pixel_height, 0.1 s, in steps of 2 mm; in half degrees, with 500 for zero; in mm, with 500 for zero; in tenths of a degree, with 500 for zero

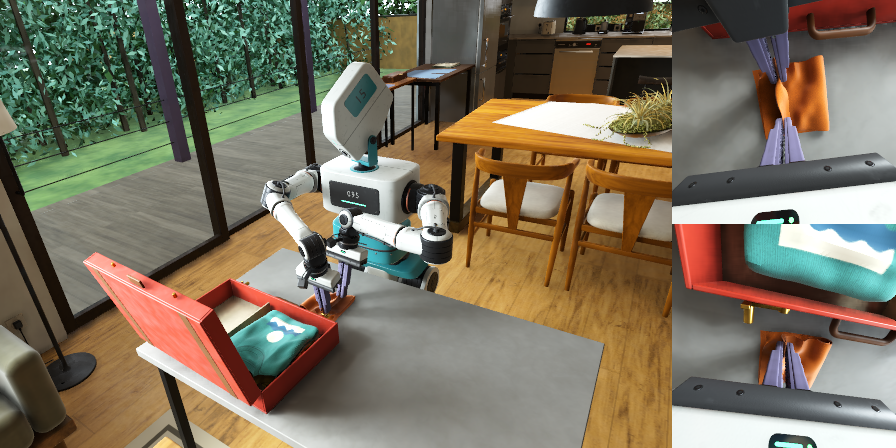R -94 865 1152, 6 97 22, -84 -7 54, 6. L -41 865 1227, -18 97 -14, -82 -7 57, 4. Base. Camera 1672, -3 45 89, 100 7 0

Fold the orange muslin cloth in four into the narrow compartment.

R324307403500500500520 L341292402501500499520 B500500500
